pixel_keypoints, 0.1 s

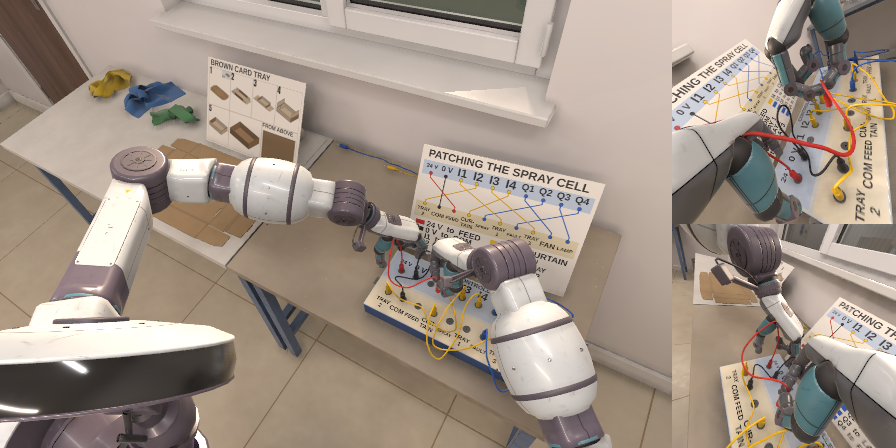R 237 135 1049, -8 67 74, -20 -74 64, 0, tips 24 45 134, 28 66 136, 9 55 79. L 167 88 1175, 12 66 75, -97 23 -5, 49, tips 21 -10 153, 21 -105 155, 8 -54 93. Base. Camera 1084, -14 -61 -78

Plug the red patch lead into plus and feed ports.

R615537500t500506497i501494496m500500500 L558488495545541494574530494t500500500i500500500m500500500 B500500500
